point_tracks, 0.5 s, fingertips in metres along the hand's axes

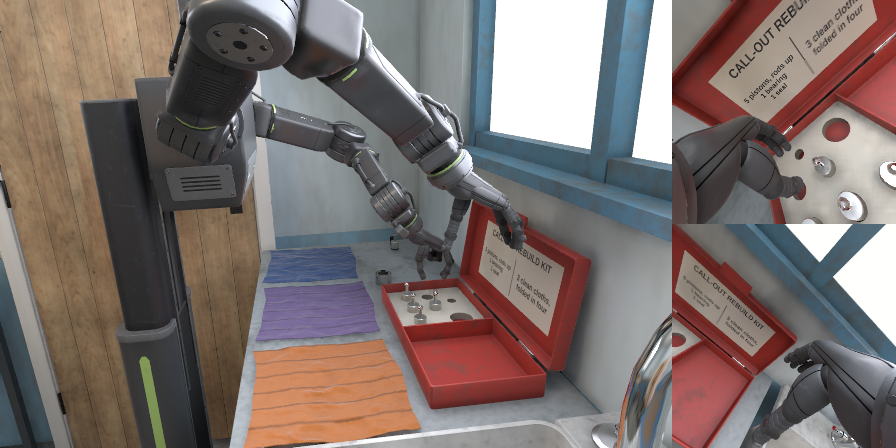R 217 28 677, 5 96 29, 99 -7 8, 81, tips 13 -10 103, 18 89 104, 3 90 105, -11 90 102, -24 88 86. L 226 116 1034, 5 96 28, -99 8 -8, 35, tips 13 -16 105, 20 -63 105, 5 -64 105, -9 -34 55, -18 -32 50. Base. Camera 514, -5 -96 -28
0: (481.7, 162.8, 0.642)
1: (445.7, 243.9, 0.673)
2: (509.8, 238.9, 0.681)
3 thumb: (0.013, -0.010, 0.103)
4 index: (0.018, 0.089, 0.104)
5 middle: (0.003, 0.090, 0.105)
6 ring: (-0.011, 0.090, 0.102)
7 little: (-0.024, 0.088, 0.086)
10: (433.0, 223.6, 1.000)
11: (420.7, 274.1, 1.031)
12: (443.8, 272.1, 1.036)
13 thumb: (0.013, -0.016, 0.105)
14 index: (0.020, -0.063, 0.105)
15 middle: (0.005, -0.064, 0.105)
16 ring: (-0.009, -0.034, 0.055)
17 little: (-0.018, -0.032, 0.050)
base: (0.000, 0.000, 0.000)

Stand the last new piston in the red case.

0: (481.4, 162.5, 0.643)
1: (445.5, 243.6, 0.673)
2: (509.6, 238.5, 0.681)
10: (419.1, 208.1, 1.109)
11: (408.4, 254.1, 1.142)
12: (429.3, 252.4, 1.146)
17 little: (-0.018, -0.032, 0.049)
